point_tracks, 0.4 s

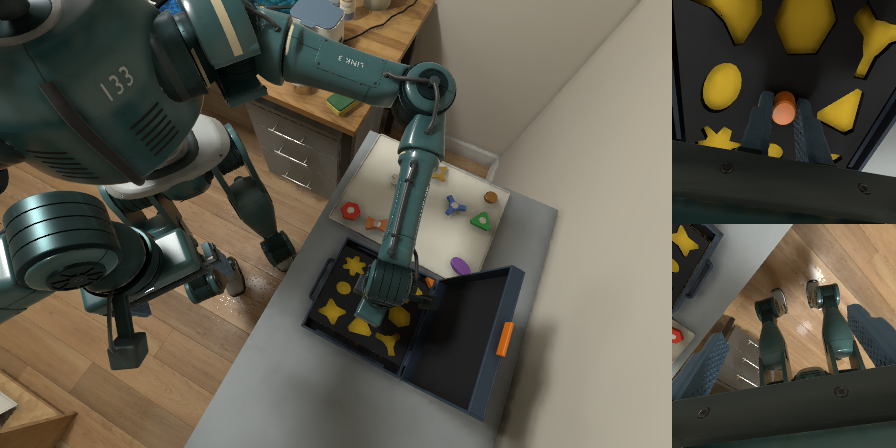R -211 90 433, -1 37 93, -88 43 -18, 110. L 78 165 666, -1 37 93, -45 83 -33, 20. Base. Camera 731, 1 -37 -93
0: (133.1, 266.5, 0.321)
1: (228.0, 265.7, 0.445)
2: (137.6, 309.5, 0.421)
10: (379.2, 290.5, 0.554)
11: (367.3, 308.3, 0.659)
12: (375.1, 291.4, 0.673)
base: (0.000, 0.000, 0.000)

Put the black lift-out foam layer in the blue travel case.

0: (132.9, 266.5, 0.321)
1: (227.9, 265.7, 0.445)
2: (137.5, 309.5, 0.421)
10: (379.0, 290.8, 0.558)
11: (363.4, 317.2, 0.656)
12: (378.5, 283.5, 0.683)
